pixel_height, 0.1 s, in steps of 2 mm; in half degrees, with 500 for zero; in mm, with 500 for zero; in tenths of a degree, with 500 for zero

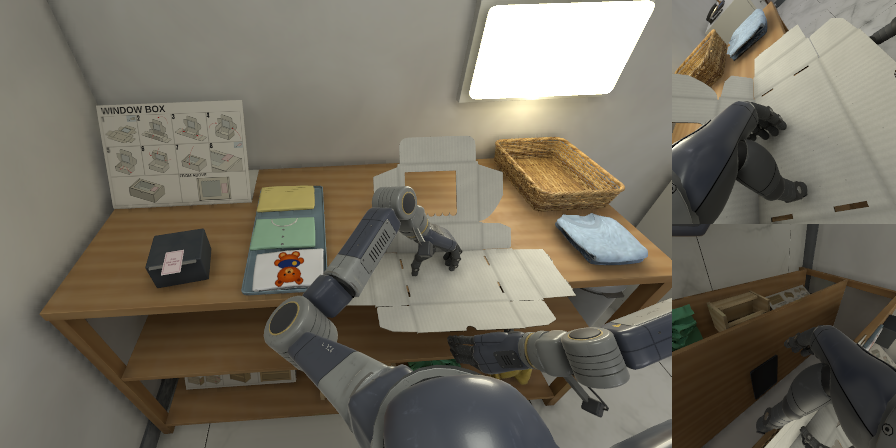R 302 655 377, 11 58 80, -86 46 -22, 96, tips 16 -12 123, 21 105 125, 4 106 126, -12 107 121, -28 105 102. L 223 603 536, 0 100 1, -98 1 -21, 76, tips 15 0 124, 21 -92 125, 4 -90 125, -12 -92 122, -28 -93 108. Base. Camera 1400, -1 65 76, 100 2 0

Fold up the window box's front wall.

R486332386497501505500t499499500i500502500m500500500r500500500l500500500 L431271391499500501499t500498500i500500500m500497501r500500500l500499499 B500500500
